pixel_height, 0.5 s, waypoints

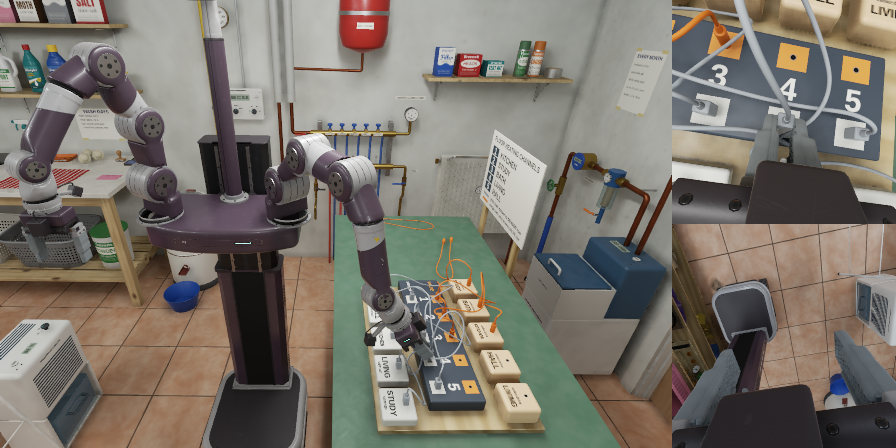R -646 506 748, 0 100 0, -100 0 0, 94. L 236 737 676, 59 80 1, 2 0 -100, 15. Base. Camera 823, 1 48 88, 100 -1 0

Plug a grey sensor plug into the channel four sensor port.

R064254318500500500500 L425350085500500500485 B501500500
